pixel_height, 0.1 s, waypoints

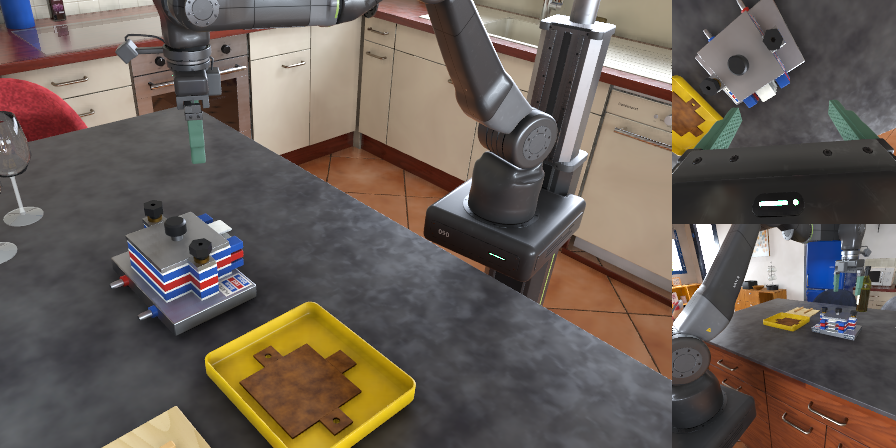R -213 398 876, 0 100 0, -25 0 97, 110. Base. Camera 628, 2 53 85, 100 -4 0

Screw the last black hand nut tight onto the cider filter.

R210129243500500500500 B500500500
